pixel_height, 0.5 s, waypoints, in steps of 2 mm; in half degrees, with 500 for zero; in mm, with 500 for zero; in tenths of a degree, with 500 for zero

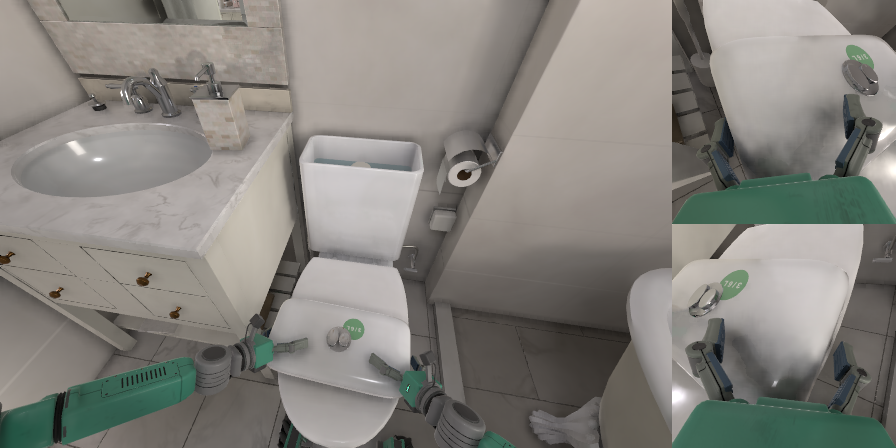R 149 737 235, -39 53 76, 87 48 11, 116. L -127 737 295, 65 53 55, 76 -46 -45, 116. Base. Camera 1219, 0 71 71, 100 0 0

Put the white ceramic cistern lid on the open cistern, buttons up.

R384355242500500500500 L298336241500500499499 B500499500
